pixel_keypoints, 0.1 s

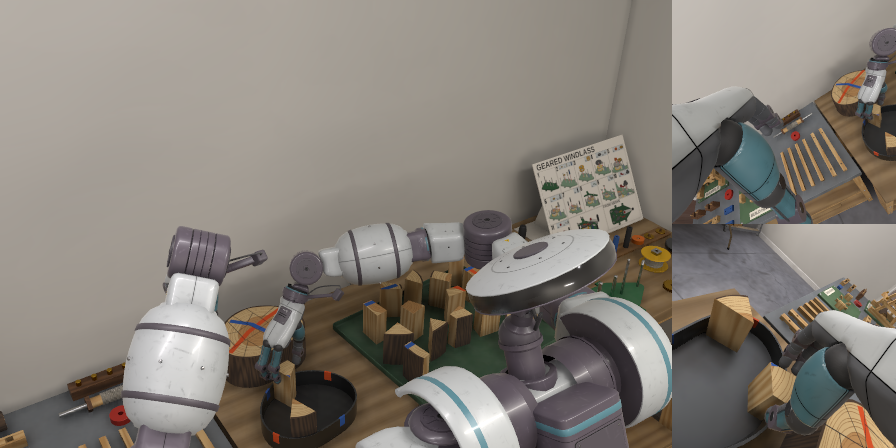R -124 349 1865, 1 86 51, -61 41 -68, 58, tips 22 18 153, 30 97 154, 6 97 154. L -244 182 1352, 1 86 52, 52 44 -74, 119, tips 21 14 152, 30 -130 154, 6 -130 154. Base. Camera 1368, -1 -86 -52

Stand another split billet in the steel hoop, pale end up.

R446649498458696496439719499t500500500i500500500m500500500 L355569500 B500500500
